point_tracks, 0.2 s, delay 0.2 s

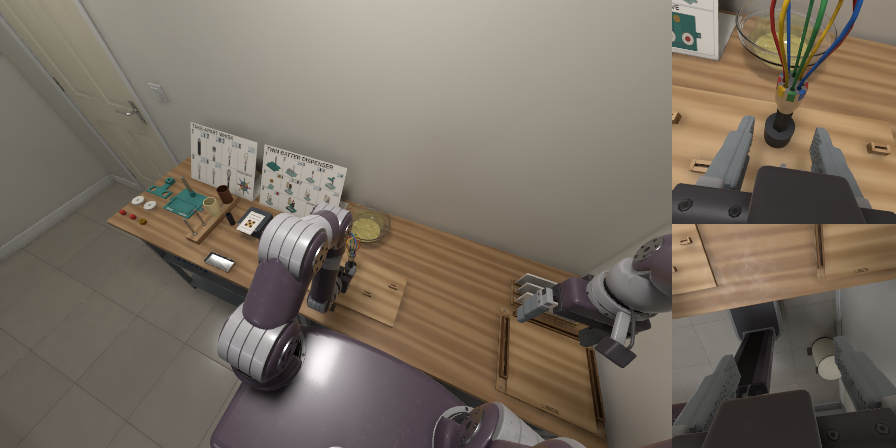R 404 187 471, 0 61 79, 91 32 -25, 94. L 34 158 935, 35 -27 90, 91 33 -26, 57. Base. Head 24 52. Camera 978, 0 -61 -79
0: (608.2, 299.8, 0.376)
1: (519.5, 311.6, 0.485)
2: (589.0, 337.5, 0.457)
10: (332.3, 281.6, 0.828)
11: (353.8, 270.0, 0.926)
12: (334.7, 262.2, 0.945)
base: (0.000, 0.000, 0.000)
head: (0.417, 0.909)

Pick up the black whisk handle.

0: (608.1, 299.9, 0.376)
1: (519.4, 311.8, 0.485)
2: (589.0, 337.6, 0.457)
10: (332.1, 289.6, 0.875)
11: (354.2, 272.3, 0.960)
12: (335.7, 264.7, 0.980)
head: (0.416, 0.909)
